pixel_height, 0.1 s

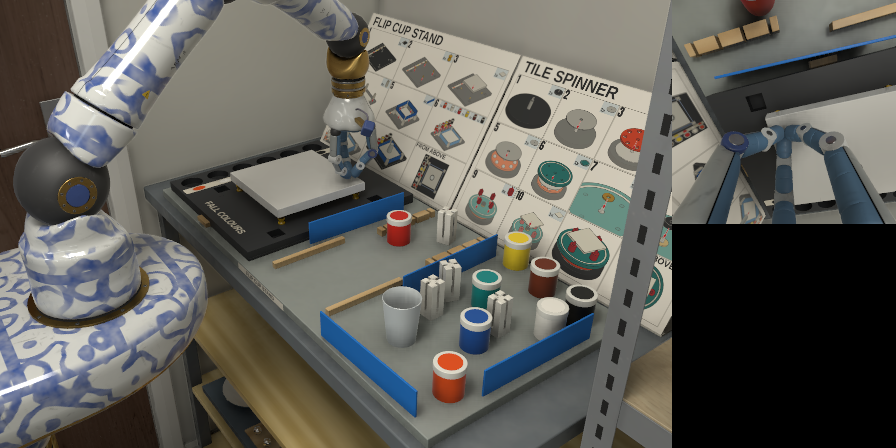R 11 551 1179, 0 100 0, -98 0 17, 0, tips 0 -8 145, 8 4 145, -6 4 145. Base. Camera 644, -1 49 87, 100 3 0

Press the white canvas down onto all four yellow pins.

R350176079500501500503t500499501i501500501m498501501 B500500500
